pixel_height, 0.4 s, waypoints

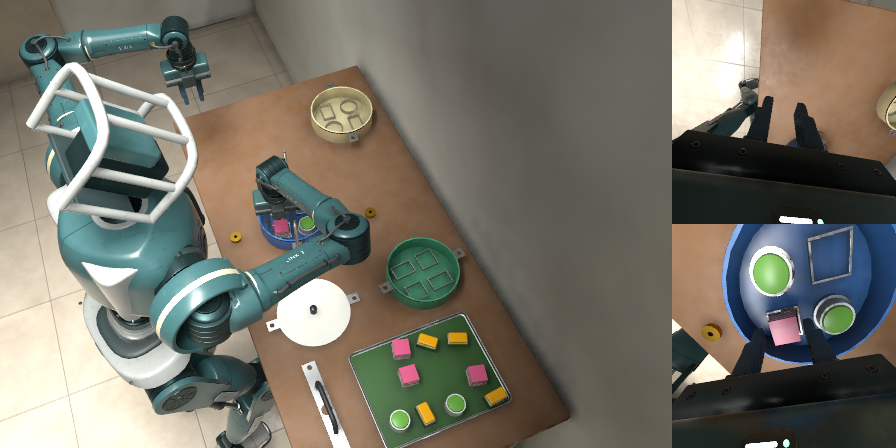R -161 1373 878, 0 100 1, 99 0 16, 48. L -383 1208 1153, 0 100 0, 95 0 32, 28. Base. Camera 1435, -1 85 53, 100 1 0

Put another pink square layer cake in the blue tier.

R279196188500500500500
